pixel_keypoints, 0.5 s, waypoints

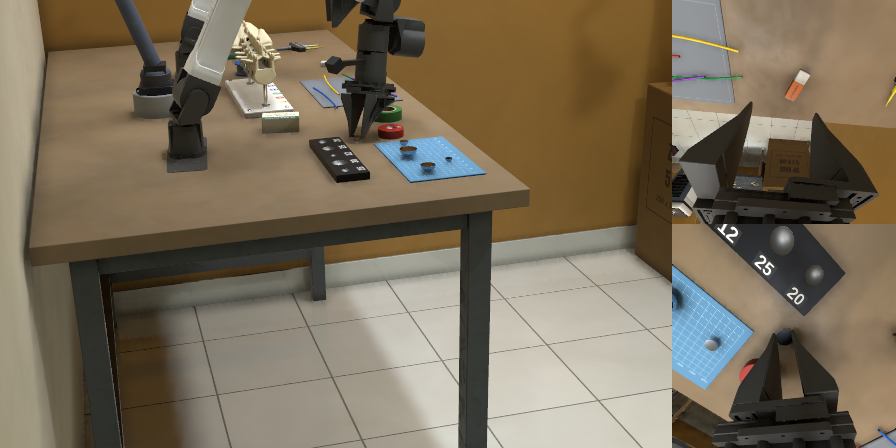R 38 -168 1863, -7 99 13, -92 -12 38, 19. L -9 -474 2375, 5 92 38, -15 -37 92, 75. Camera 548, -3 -93 -37

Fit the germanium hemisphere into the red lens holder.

R528241496532342496514340495 L492127500
